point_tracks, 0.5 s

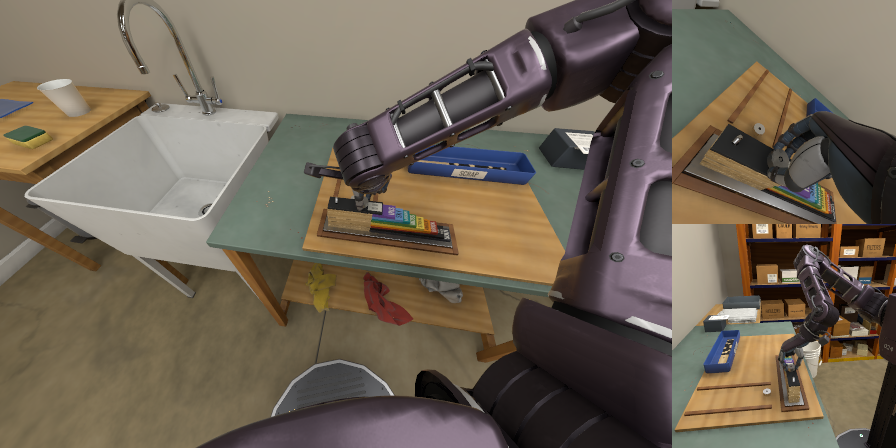R 57 -50 481, 1 62 78, 35 -74 58, 17, tips 13 24 104, 21 54 105, 4 54 105, -8 36 47, -19 35 43. Base. Camera 1305, 0 -62 -79
0: (367.5, 150.9, 0.387)
1: (359.0, 205.7, 0.470)
2: (363.8, 193.9, 0.492)
3: (0.013, 0.024, 0.104)
4: (0.021, 0.054, 0.105)
5: (0.004, 0.054, 0.105)
6: (-0.008, 0.036, 0.047)
7: (-0.019, 0.035, 0.043)
base: (0.000, 0.000, 0.000)

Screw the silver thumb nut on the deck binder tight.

0: (367.0, 150.6, 0.385)
1: (361.9, 207.8, 0.464)
2: (360.0, 191.9, 0.493)
3: (0.013, 0.018, 0.104)
4: (0.021, 0.060, 0.105)
5: (0.004, 0.059, 0.105)
7: (-0.018, 0.035, 0.043)
